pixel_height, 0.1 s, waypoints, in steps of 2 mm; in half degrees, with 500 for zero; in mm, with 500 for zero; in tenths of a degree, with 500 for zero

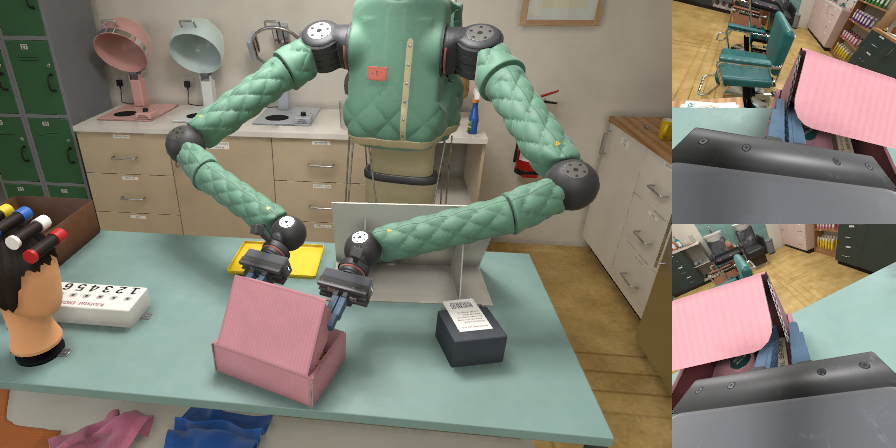R -207 628 882, -42 33 -84, -89 2 46, 16. L -18 627 793, -37 33 -87, -92 -3 38, 2. Base. Camera 1638, 0 45 89, 100 0 0

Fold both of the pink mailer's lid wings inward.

R248288509501501500500 L328322505500499500498 B500500500
